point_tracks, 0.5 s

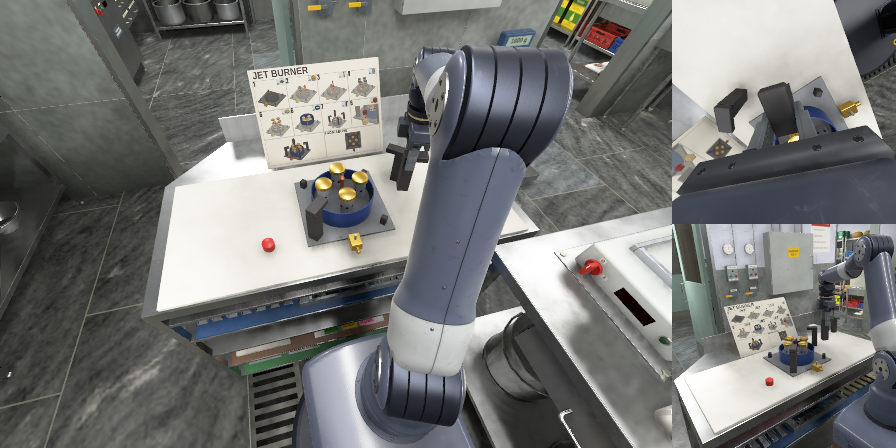R 186 -161 710, -1 61 79, -8 79 -61, 30. Base. Head -14 52. Camera 647, 0 -61 -79
0: (419.9, 116.9, 0.615)
1: (407.2, 153.5, 0.725)
2: (408.9, 166.4, 0.695)
base: (0.000, 0.000, 0.000)
head: (-0.244, 0.909)

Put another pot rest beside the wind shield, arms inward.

0: (382.1, 80.0, 0.574)
1: (375.5, 128.5, 0.675)
2: (374.3, 133.3, 0.663)
